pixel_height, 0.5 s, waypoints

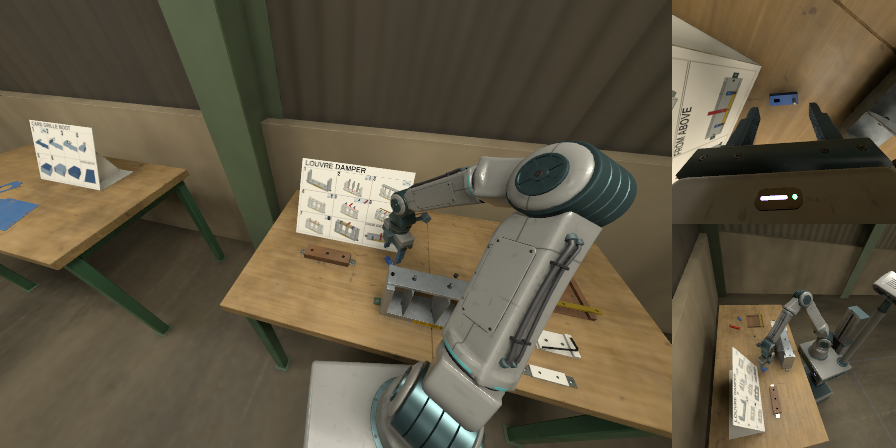R 198 616 497, 0 100 0, 34 0 -94, 66. Base. Camera 679, 0 69 72, 100 0 0

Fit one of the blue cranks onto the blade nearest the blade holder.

R389260014500500500500
